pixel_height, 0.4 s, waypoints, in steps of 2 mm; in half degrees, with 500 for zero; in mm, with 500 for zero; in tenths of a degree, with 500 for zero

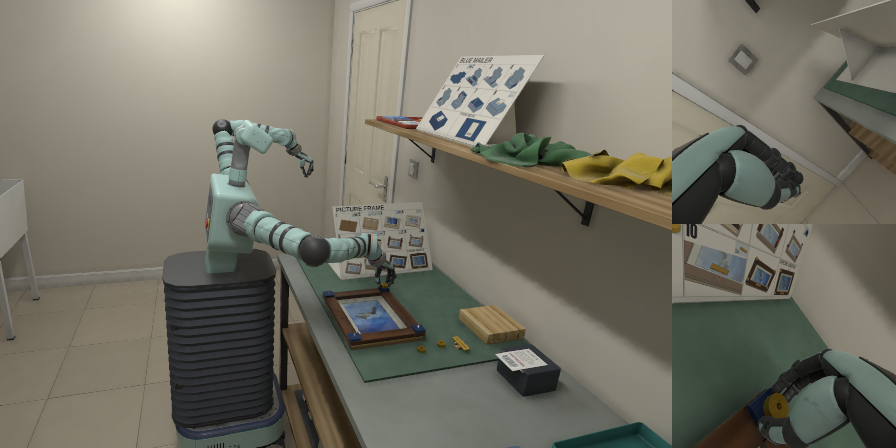R 215 738 1487, -1 100 -1, 85 1 53, 25, tips 15 22 104, 21 59 105, 6 60 105. L -117 479 2088, 1 100 0, -96 1 -27, 0, tips 12 -36 104, 20 -41 105, 6 -43 105. Base. Camera 1635, 2 33 95, 100 -5 0

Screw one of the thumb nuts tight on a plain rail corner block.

R383283449502406500501t499499500i500499500m500499500 L305174578t500497499i499502500m500502499 B500500500
